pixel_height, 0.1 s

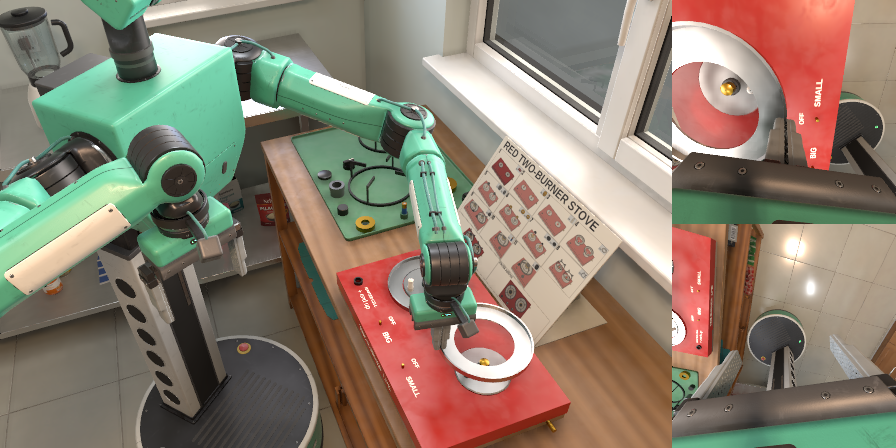R -215 573 548, 0 100 1, -73 0 -69, 110. L 145 895 692, 0 100 0, -99 0 -13, 2. Base. Camera 1055, -4 65 76, 100 6 0

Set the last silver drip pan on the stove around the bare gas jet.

R203288482 L440353142500502499498 B500500500
